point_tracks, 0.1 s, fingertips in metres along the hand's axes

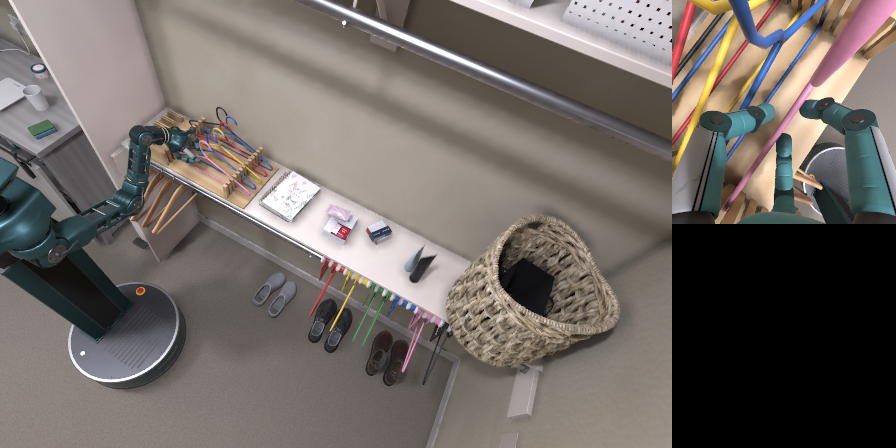R -575 -276 1558, 45 45 77, -35 89 -31, 33, tips 0 -20 153, 24 14 152, -24 14 152. Base. Camera 2320, 14 -54 -83
0: (174.1, 138.6, 1.466)
1: (199.6, 151.3, 1.567)
2: (193.7, 161.8, 1.550)
3 thumb: (0.000, -0.020, 0.153)
4 index: (0.024, 0.014, 0.152)
5 middle: (-0.024, 0.014, 0.152)
base: (0.000, 0.000, 0.000)

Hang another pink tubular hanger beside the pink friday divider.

0: (174.7, 138.9, 1.468)
1: (200.1, 151.5, 1.569)
2: (194.3, 162.1, 1.553)
3 thumb: (0.000, -0.019, 0.152)
5 middle: (-0.024, 0.013, 0.152)
